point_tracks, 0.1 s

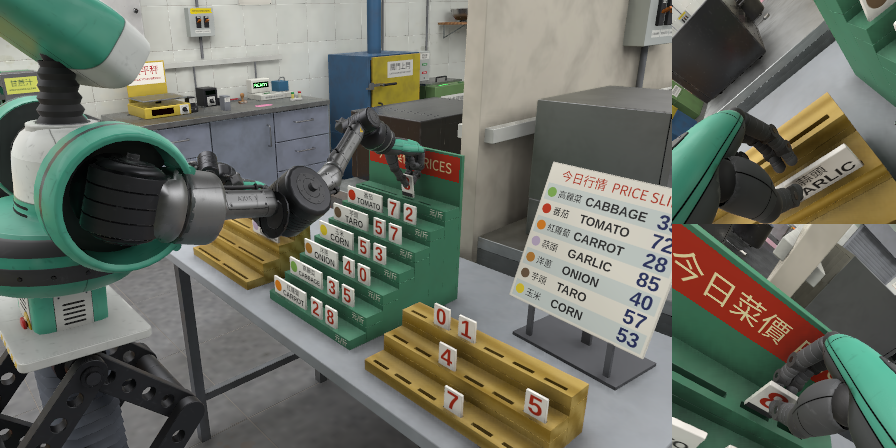R 171 -105 1344, 25 83 50, 76 -49 43, 2, tips 15 39 124, 24 56 125, 6 56 125, -10 43 56, -22 42 51. L -195 -14 1534, 18 87 46, -76 42 -49, 18, tips 15 -30 125, 23 -63 126, 7 -64 126, -10 -40 66, -21 -39 59. Base. Camera 662, -3 -94 -35
0: (396.9, 133.5, 1.284)
1: (403.4, 181.2, 1.339)
2: (409.8, 177.1, 1.349)
3: (0.015, 0.039, 0.124)
4: (0.024, 0.056, 0.125)
5: (0.006, 0.056, 0.125)
6: (-0.010, 0.043, 0.056)
7: (-0.022, 0.042, 0.051)
10: (252.6, 177.8, 1.479)
11: (257.7, 220.7, 1.524)
12: (269.3, 214.9, 1.543)
13: (0.015, -0.030, 0.125)
14: (0.023, -0.063, 0.126)
15: (0.007, -0.064, 0.126)
16: (-0.010, -0.040, 0.066)
17: (-0.021, -0.039, 0.059)
base: (0.000, 0.000, 0.000)

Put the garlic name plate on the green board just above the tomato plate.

0: (397.5, 136.4, 1.286)
1: (403.9, 183.8, 1.342)
2: (409.8, 180.0, 1.351)
3: (0.016, 0.050, 0.120)
4: (0.023, 0.050, 0.123)
5: (0.006, 0.052, 0.123)
6: (-0.011, 0.042, 0.056)
7: (-0.021, 0.041, 0.052)
10: (253.2, 184.1, 1.485)
11: (258.3, 226.7, 1.531)
12: (269.8, 220.8, 1.550)
13: (0.015, -0.031, 0.125)
15: (0.007, -0.064, 0.125)
17: (-0.022, -0.039, 0.060)
